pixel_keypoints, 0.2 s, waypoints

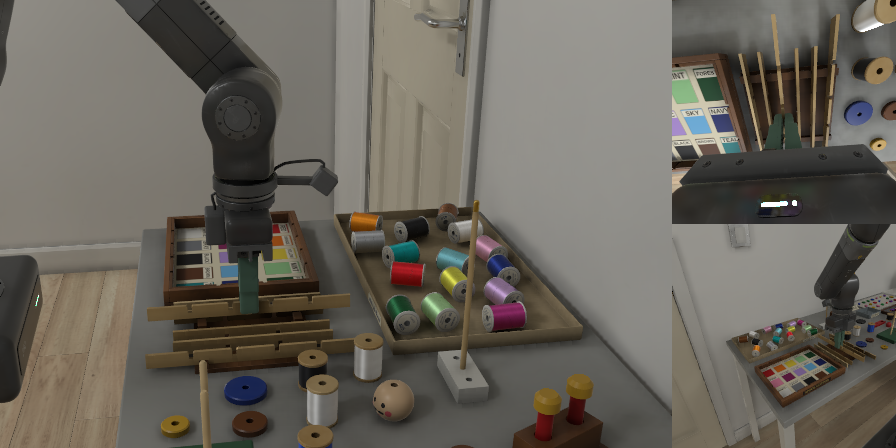R -100 87 917, -1 93 38, 17 38 -91, 3. Base. Camera 471, 1 -93 -38

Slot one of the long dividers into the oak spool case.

R410435499411577496413588501 B500500500
